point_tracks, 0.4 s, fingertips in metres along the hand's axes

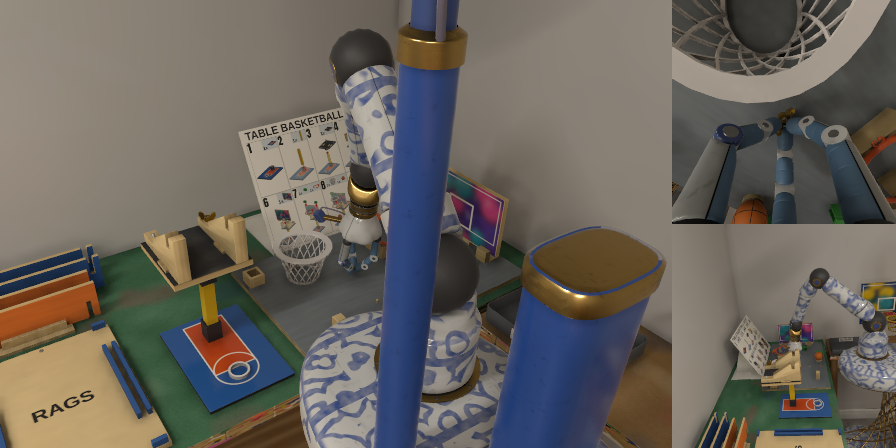R 42 93 1394, -9 80 59, 68 -38 62, 2, tips 0 -12 146, 9 6 146, -3 3 145. Base. Camera 1657, 1 -85 -53
0: (360.2, 221.6, 1.323)
1: (350.6, 267.4, 1.387)
2: (357.3, 263.1, 1.401)
3 thumb: (0.000, -0.012, 0.146)
4 index: (0.009, 0.006, 0.146)
5 middle: (-0.003, 0.003, 0.145)
base: (0.000, 0.000, 0.000)

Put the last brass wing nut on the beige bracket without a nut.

0: (360.9, 217.3, 1.317)
1: (351.7, 263.3, 1.382)
2: (357.7, 259.5, 1.394)
3 thumb: (0.000, -0.002, 0.141)
4 index: (-0.002, -0.003, 0.139)
5 middle: (0.004, -0.004, 0.139)
